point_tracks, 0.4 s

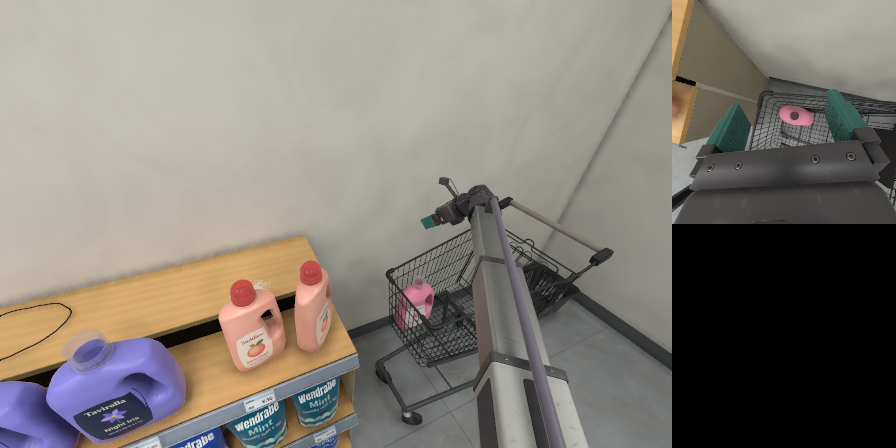R 349 -24 1009, -49 29 82, 72 -40 57, 94. Base. Camera 1633, 0 -82 -57
0: (462.0, 204.7, 0.911)
1: (424.5, 222.8, 0.977)
2: (441.1, 210.4, 1.042)
base: (0.000, 0.000, 0.000)

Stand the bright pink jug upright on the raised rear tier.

0: (460.9, 208.5, 0.919)
1: (423.8, 226.1, 0.985)
2: (440.3, 213.7, 1.050)
